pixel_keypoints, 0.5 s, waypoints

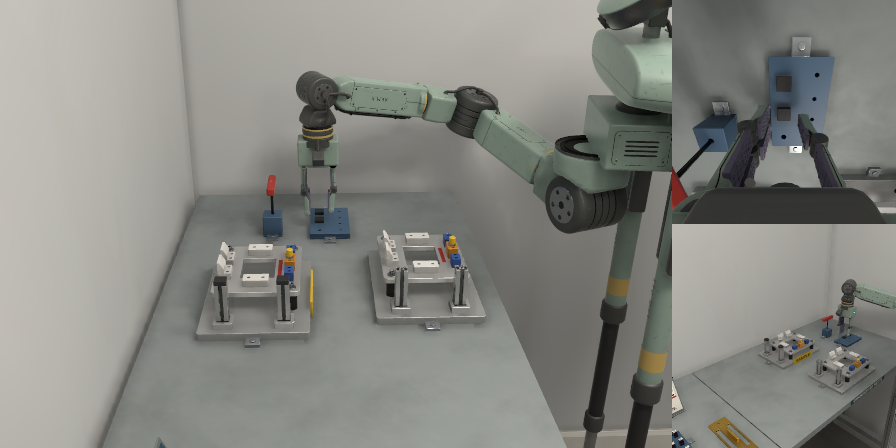R -36 -43 1621, 1 91 41, 100 -2 2, 36. Base. Camera 669, -1 -92 -40

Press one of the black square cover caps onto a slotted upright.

R482400505469479504495478504 B500500500
